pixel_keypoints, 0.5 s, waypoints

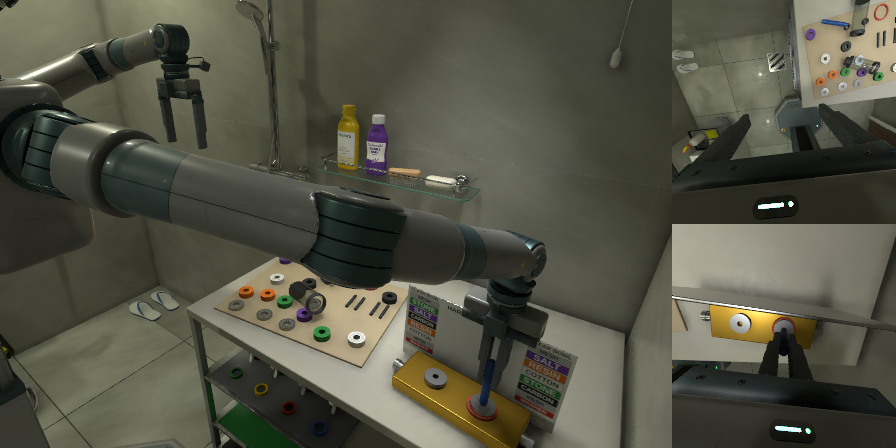R 292 288 729, -1 91 41, 75 28 -61, 14. L -422 -234 1081, -1 91 41, 82 24 -52, 128. Base. Camera 678, 1 -91 -41

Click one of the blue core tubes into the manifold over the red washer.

R661661513644731506654740518 L344309500367380500335370500 B500500500
